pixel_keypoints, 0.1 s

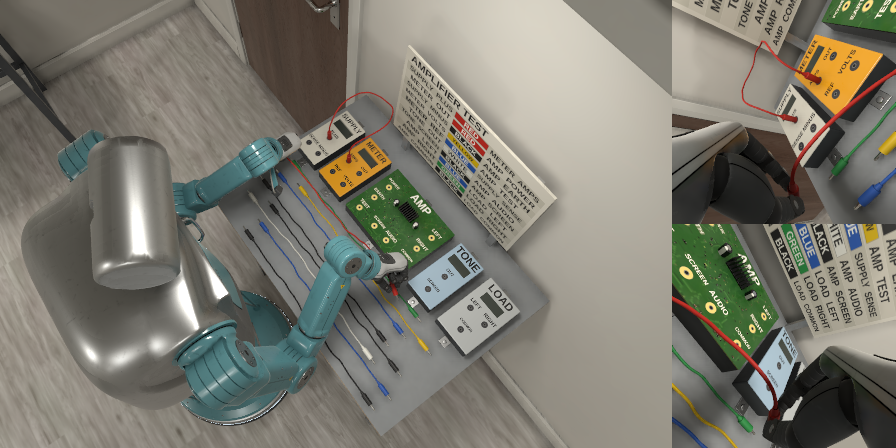R 135 146 1258, 17 69 71, 87 -44 22, 1, tips 15 36 124, 16 58 125, 6 45 65. L -146 -185 1388, -31 7 95, -73 62 -29, 1, tips 15 -36 124, 16 -58 125, 7 -45 64. Base. Camera 1348, 0 -36 -93

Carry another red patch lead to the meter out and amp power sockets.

R569524489564569498569566497t501510497i501491497m500500500 L464354493454383494457379492t501494499i501506498m500500500 B500500500
